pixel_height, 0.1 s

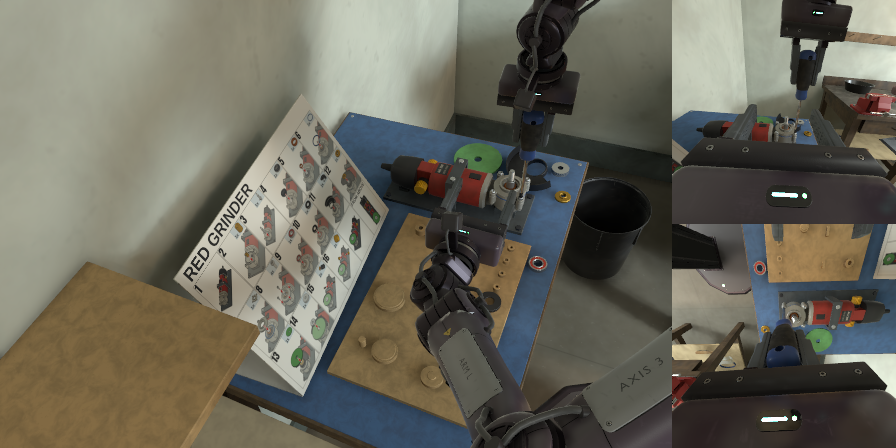R 243 676 751, 3 100 4, -93 1 38, 33. L 154 706 658, 43 -1 90, 90 0 -43, 75. Base. Camera 898, -9 75 66, 99 12 0

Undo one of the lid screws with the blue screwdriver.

R530136219499441500468 L483192192 B500500500
